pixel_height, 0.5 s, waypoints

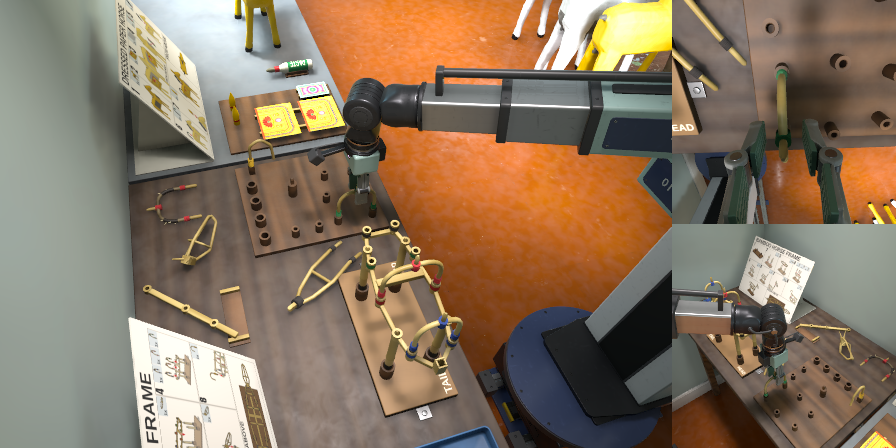R 67 787 713, 0 100 0, -28 0 96, 34. Base. Camera 884, 2 79 62, 100 -3 0

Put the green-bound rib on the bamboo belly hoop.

R357188099500500500466
